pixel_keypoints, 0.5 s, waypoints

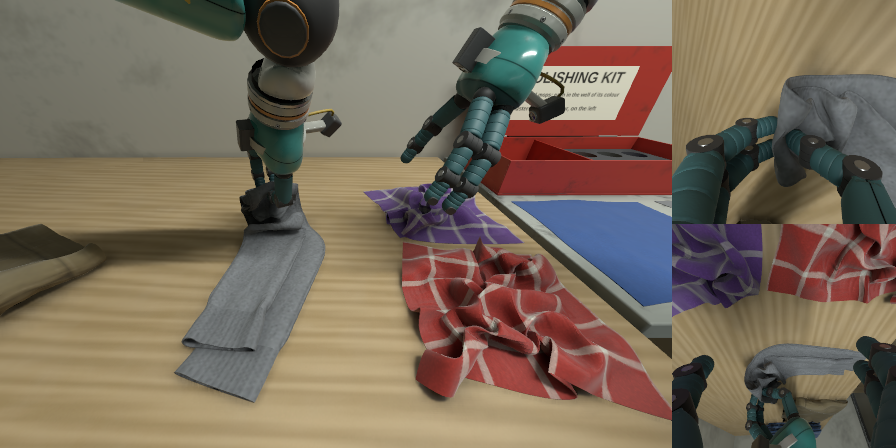R 110 -67 298, -47 74 47, 0 54 -84, 125, tips 0 -72 146, 12 71 146, -12 71 147. L -100 -53 371, -29 44 85, 42 86 -30, 3, tips 0 9 144, 12 -12 146, -12 -11 146. Base. Head 0 33. Camera 1055, 0 -84 -54

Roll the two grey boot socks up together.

R663268500572394495608455508t500500499i500501500m500500500 L447394447438458490435442476t500492497i500507497m500508497
